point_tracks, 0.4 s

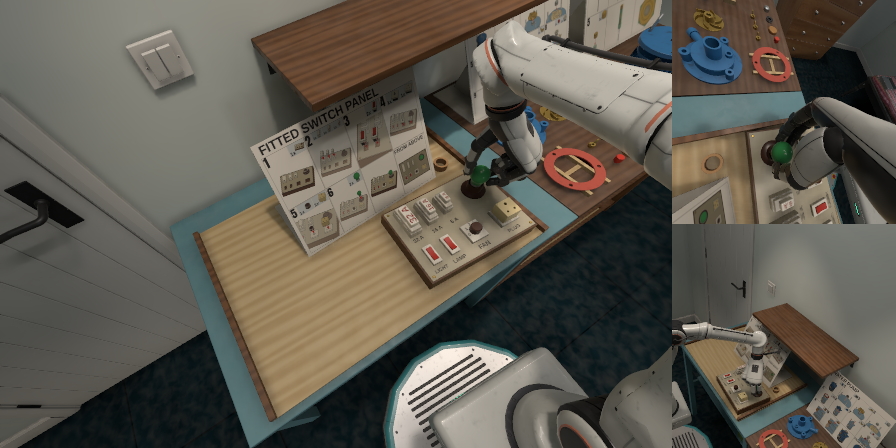R 346 -125 724, -21 44 87, 95 30 8, 36, tips 18 39 176, 34 95 178, 9 97 178, -14 61 79, -31 59 72. Base. Camera 701, -9 -51 -85
0: (517.0, 135.9, 0.619)
1: (469.4, 167.1, 0.722)
2: (490.8, 174.3, 0.726)
3: (0.018, 0.039, 0.176)
4: (0.034, 0.095, 0.178)
5: (0.009, 0.097, 0.178)
6: (-0.014, 0.061, 0.079)
7: (-0.031, 0.059, 0.072)
base: (0.000, 0.000, 0.000)

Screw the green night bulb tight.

0: (517.4, 136.8, 0.618)
1: (472.5, 168.1, 0.722)
2: (488.2, 174.1, 0.724)
3: (0.025, 0.070, 0.166)
4: (0.031, 0.081, 0.174)
5: (0.008, 0.081, 0.172)
6: (-0.015, 0.061, 0.079)
